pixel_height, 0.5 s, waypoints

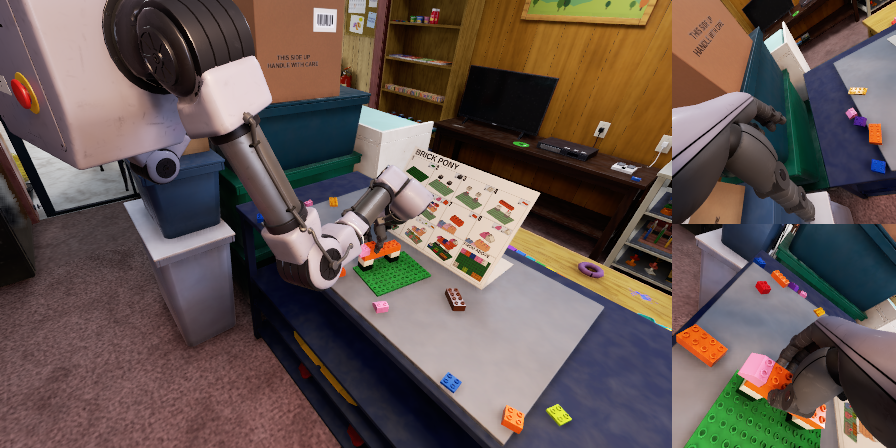R 134 546 761, 0 100 0, -49 0 87, 27, tips 15 25 124, 22 67 125, 5 67 125, -12 43 56, -28 40 51. L -332 290 1068, 0 100 0, -56 0 -83, 96, tips 15 12 123, 26 -105 124, 5 -106 125, -16 -106 122, -40 -102 103. Base. Camera 642, 3 53 84, 100 -5 0

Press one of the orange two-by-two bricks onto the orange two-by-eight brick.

R372243100500499499508t500495500i500506500m500506500r500500500l500500500 L226115352 B500500500
